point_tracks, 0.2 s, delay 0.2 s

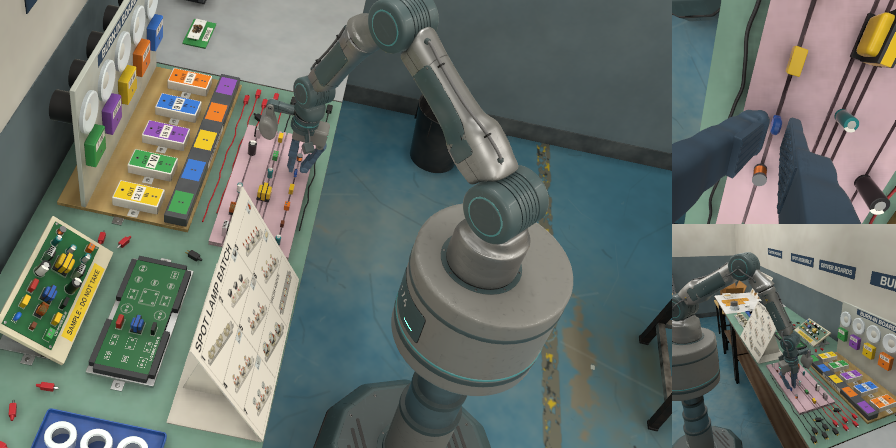R -105 -148 2149, -22 65 72, -97 -25 -7, 15. Base. Camera 1523, 15 -67 -73
0: (302.6, 129.8, 2.063)
1: (300.1, 166.3, 2.151)
2: (286.7, 162.8, 2.148)
base: (0.000, 0.000, 0.000)

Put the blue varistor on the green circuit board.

0: (302.5, 136.0, 2.076)
1: (299.9, 172.0, 2.165)
2: (286.6, 168.5, 2.162)
